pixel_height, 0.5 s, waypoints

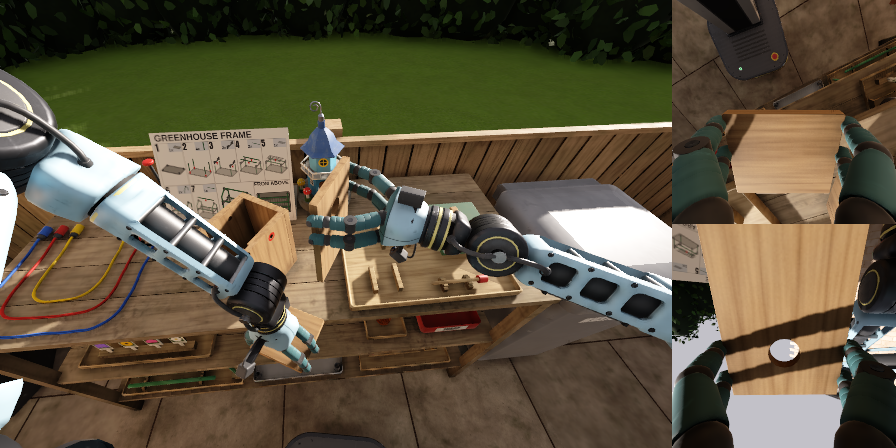R -1 264 295, -92 0 38, -38 0 -92, 112, tips 19 -66 130, 19 67 130, -19 67 130, -19 -65 130. L -112 561 183, 0 100 0, -93 0 38, 112, tips 19 65 131, 19 -67 130, -19 -66 130, -19 66 131. Base. Head 4 47. Camera 651, 0 73 68, 100 0 0

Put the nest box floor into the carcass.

R333199387500500500490t500529505i500454505m500454505r500543504 L280343089500500500489t500473505i500546505m500546504r500459504 B470559443
